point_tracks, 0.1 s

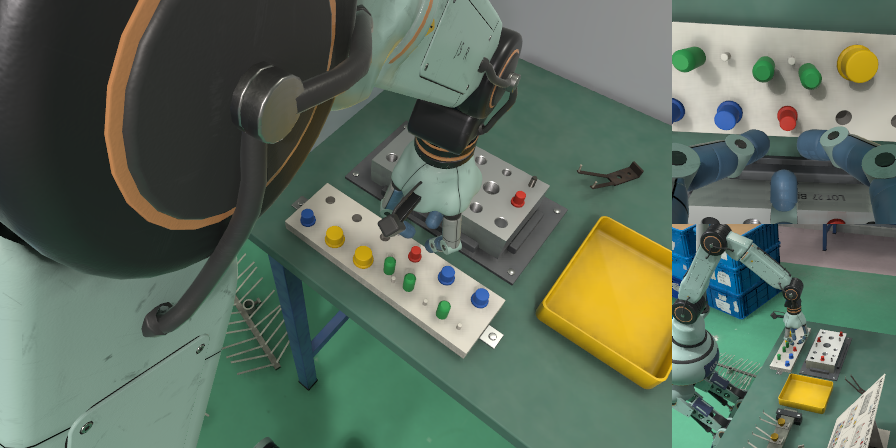R 111 8 626, 2 57 82, -38 -76 53, 22, tips 0 -19 146, 16 9 146, -17 10 146. Base. Camera 591, -2 -57 -82
0: (438.2, 166.0, 0.527)
1: (431.9, 242.5, 0.615)
2: (415.9, 216.7, 0.637)
3: (0.000, -0.019, 0.146)
4: (0.016, 0.009, 0.146)
5: (-0.017, 0.010, 0.146)
base: (0.000, 0.000, 0.000)

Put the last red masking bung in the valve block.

0: (432.1, 169.5, 0.528)
1: (425.4, 246.3, 0.615)
2: (411.0, 219.8, 0.638)
3: (0.000, -0.019, 0.147)
5: (-0.016, 0.009, 0.146)
